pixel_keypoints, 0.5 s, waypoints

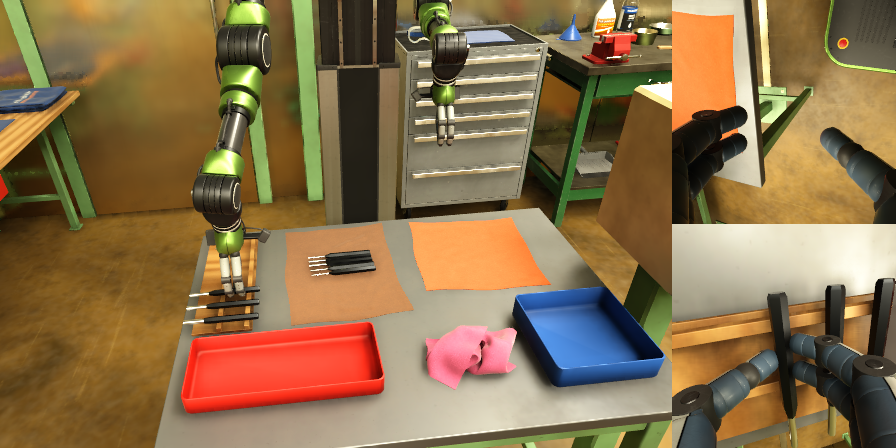R -213 135 1061, 6 95 31, 8 31 -95, 8, tips 0 -13 145, 12 12 147, -12 13 146. L 287 -230 1338, 3 97 24, 4 -24 97, 55, tips 0 37 146, 12 -36 147, -12 -36 147. Base. Camera 1560, -4 -84 -54

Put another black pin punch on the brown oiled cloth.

R393496487400574483400579490t500516493i500487495m500488495 L606303500602370503607373497t500500500i500500500m500500500
